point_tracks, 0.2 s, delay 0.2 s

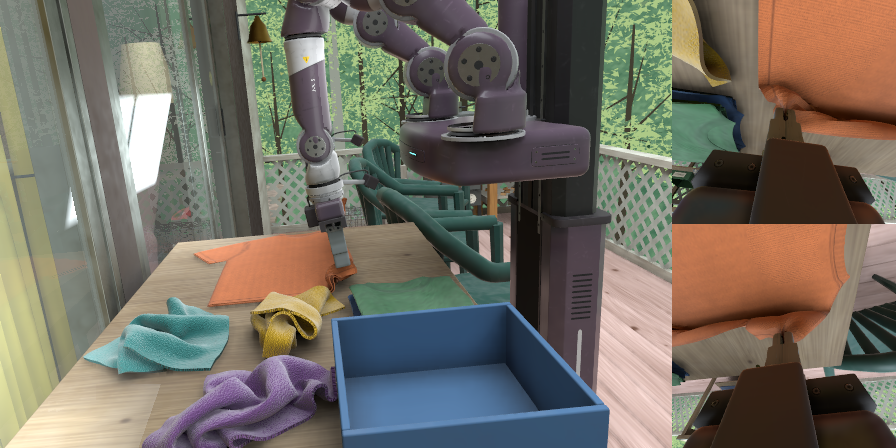R -4 -54 1245, 22 95 21, -4 -21 98, 3. L 11 67 989, 22 94 26, -5 -25 97, 5. Base. Camera 373, -8 -96 -26
0: (322.0, 151.7, 1.220)
1: (333.4, 201.5, 1.234)
2: (333.1, 199.9, 1.257)
10: (326.5, 198.4, 0.958)
11: (340.4, 256.2, 1.001)
12: (341.1, 260.3, 0.977)
base: (0.000, 0.000, 0.000)

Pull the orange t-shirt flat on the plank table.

0: (303.5, 157.0, 1.217)
1: (319.9, 205.4, 1.234)
2: (319.7, 203.3, 1.258)
10: (311.1, 202.5, 0.958)
11: (333.2, 257.7, 1.001)
12: (333.8, 262.1, 0.976)
